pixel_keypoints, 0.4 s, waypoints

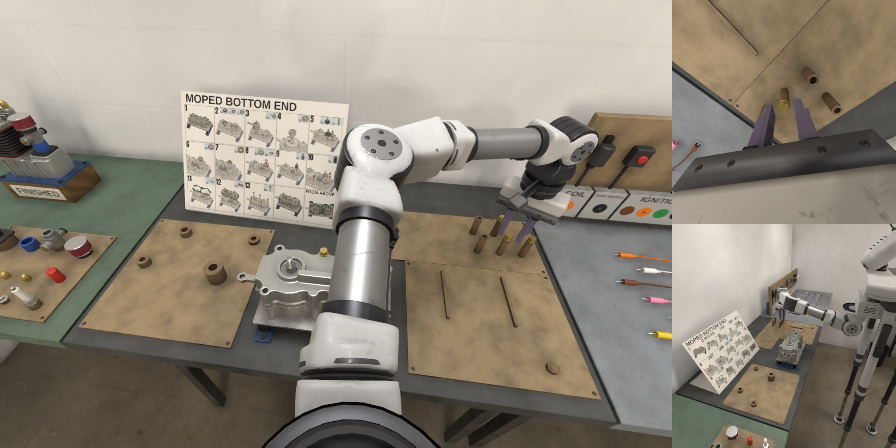R 386 19 672, -1 71 71, -79 -44 43, 27. Base. Camera 1389, 0 -70 -71

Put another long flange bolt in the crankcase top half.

R698448502677516511668509493
